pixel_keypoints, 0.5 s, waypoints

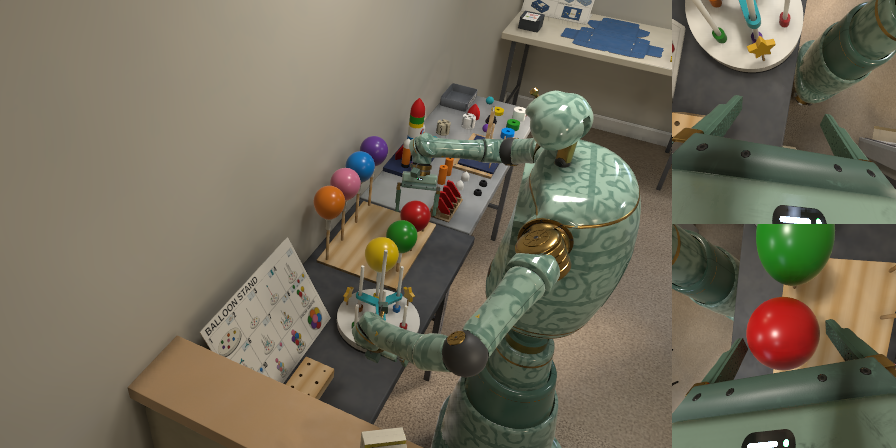R 262 -46 2187, -10 97 22, -99 -11 8, 110. L 127 340 1755, 21 42 88, 87 33 -36, 110. Base. Camera 1497, 4 -78 -62

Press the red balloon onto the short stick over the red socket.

R582439503597495503558488503 L540673500569705500525676500 B500500500
